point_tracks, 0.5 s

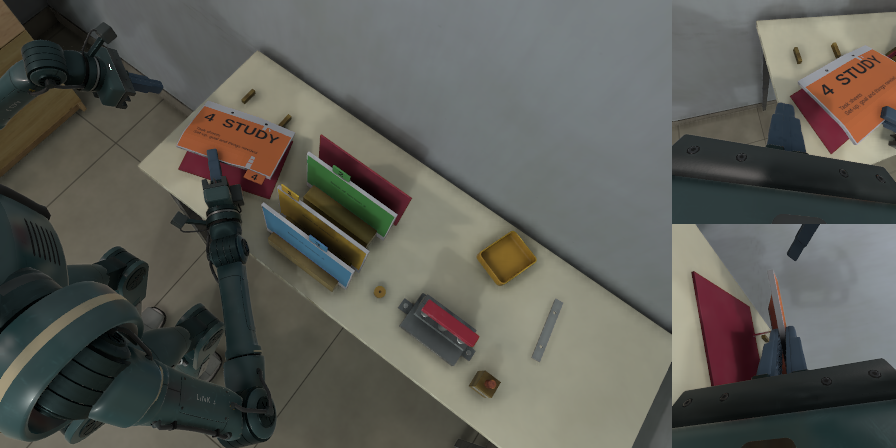R -254 -138 958, -23 -92 31, 6 -33 -94, 7. L -374 -284 957, 58 -6 81, 46 84 -27, 0. Base. Camera 1755, 6 -33 -94
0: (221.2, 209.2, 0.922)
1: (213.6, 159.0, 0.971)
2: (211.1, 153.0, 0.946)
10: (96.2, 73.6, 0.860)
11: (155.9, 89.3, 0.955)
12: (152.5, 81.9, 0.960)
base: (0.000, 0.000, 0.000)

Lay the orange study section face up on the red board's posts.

0: (220.6, 211.4, 0.924)
1: (211.6, 160.8, 0.970)
2: (209.7, 156.3, 0.951)
10: (96.1, 73.5, 0.860)
11: (155.9, 89.3, 0.955)
12: (152.4, 81.8, 0.960)
